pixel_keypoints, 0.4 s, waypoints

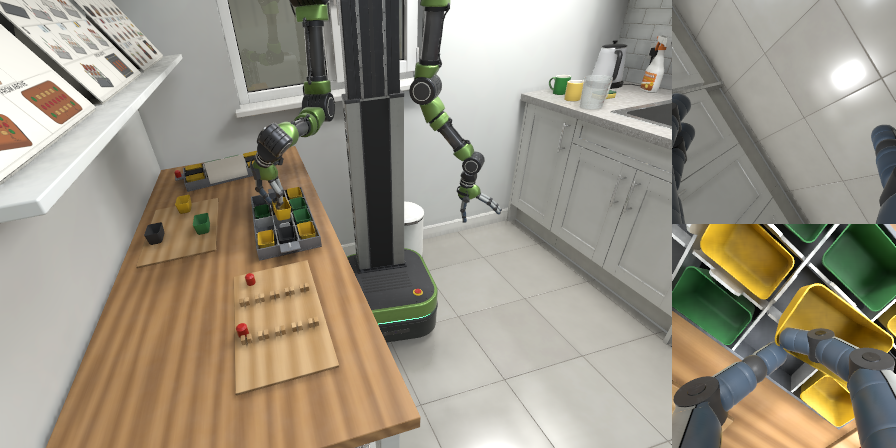R -217 -78 1236, 8 81 58, 86 23 -45, 11, tips 0 -7 144, 12 6 144, -12 37 147. L 609 -39 1565, 52 82 23, -70 26 66, 126, tips 0 75 145, 12 -74 147, -12 -74 147. Base. Camera 1539, -10 -84 -53

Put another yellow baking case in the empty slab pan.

R427430513434475513438477516t500503499i500497499m500500500 L630449500 B500500500
